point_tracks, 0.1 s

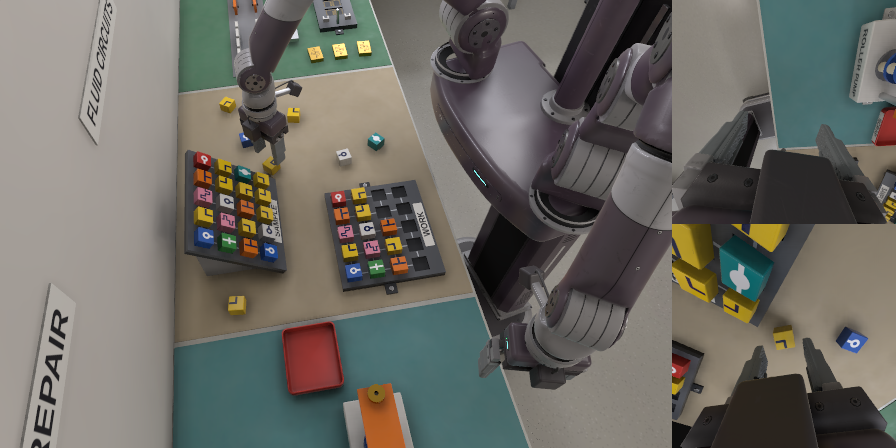R -151 -164 1070, 2 55 84, -78 -51 35, 50. L 269 213 691, 2 53 85, -100 -7 7, 94. Base. Camera 868, -2 -54 -84
0: (260.5, 111.2, 0.970)
1: (280.0, 157.9, 1.058)
2: (257.3, 143.8, 1.083)
10: (549.0, 342.5, 0.589)
11: (479.7, 364.9, 0.694)
12: (559.5, 371.9, 0.687)
base: (0.000, 0.000, 0.000)

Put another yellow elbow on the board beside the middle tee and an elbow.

0: (260.8, 116.0, 0.979)
1: (278.8, 161.0, 1.068)
2: (258.9, 148.5, 1.090)
10: (548.9, 342.7, 0.589)
11: (479.6, 364.9, 0.694)
12: (559.3, 371.9, 0.687)
